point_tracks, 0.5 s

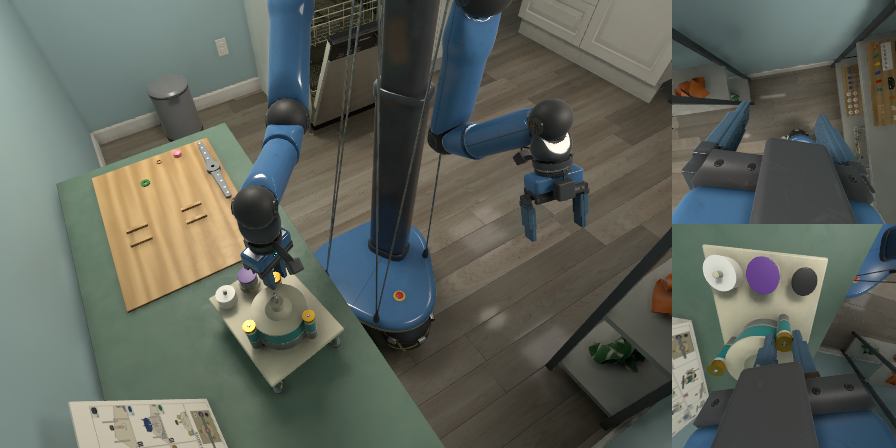R -129 112 900, 4 63 77, 57 -65 50, 25. L 448 5 868, 26 87 42, -96 28 1, 94. Base. Camera 930, -4 -63 -78
0: (264.3, 242.2, 0.807)
1: (267.1, 283.7, 0.888)
2: (280.7, 268.5, 0.911)
10: (551.7, 171.3, 0.817)
11: (527.4, 233.3, 0.868)
12: (581.3, 217.6, 0.867)
base: (0.000, 0.000, 0.000)

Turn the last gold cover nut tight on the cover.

0: (263.5, 242.2, 0.806)
1: (259.3, 279.0, 0.896)
2: (287.3, 272.5, 0.903)
10: (551.4, 171.0, 0.817)
11: (527.1, 233.0, 0.868)
12: (581.0, 217.3, 0.867)
